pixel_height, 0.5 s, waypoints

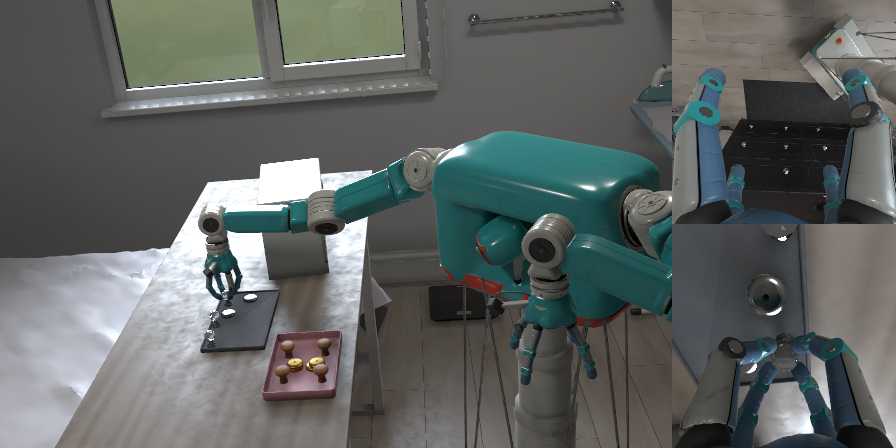R -400 1021 1897, 0 100 0, -55 0 84, 25, tips 0 -19 123, 19 0 123, 0 20 124, -19 0 123. L 273 791 1140, 2 100 -1, -69 2 73, 126, tips 0 73 123, 73 0 123, 0 -73 123, -73 0 123. Base. Camera 1065, -4 41 91, 99 11 0

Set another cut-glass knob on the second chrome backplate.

R225292044500500500482t500510495i485500493m500484492r514500493 L551356275t500500500 B500500500
